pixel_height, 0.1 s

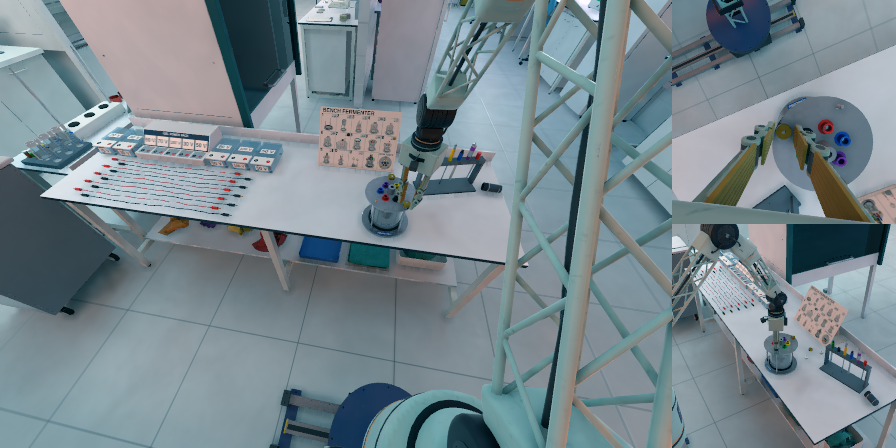R 272 660 655, 0 100 -1, -76 1 65, 38. Base. Camera 865, 0 78 63, 100 0 0

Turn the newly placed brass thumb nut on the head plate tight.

R407199204500459500473 B500500500
